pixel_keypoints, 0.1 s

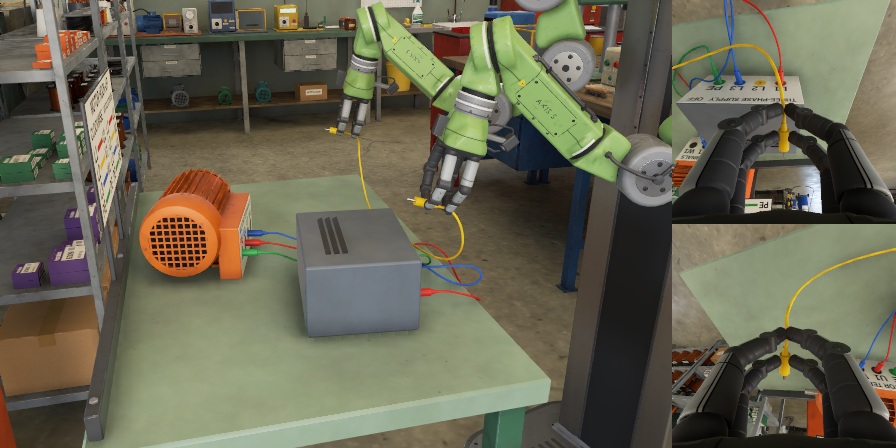R 27 -223 1474, -22 83 51, 2 53 -85, 0, tips 18 -3 147, 18 8 147, -18 12 146, -18 -11 146. L 166 -36 1010, -28 90 32, 10 36 -93, 0, tips 18 7 147, 18 -9 147, -18 -12 146, -18 12 146. Base. Camera 558, -1 -93 -37

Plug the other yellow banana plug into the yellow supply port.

R518315495510386494510392489t500515492i500479489m500482491r500518491 L626390539609495540606489539t500485493i500522489m500519491r500481491 B500500500
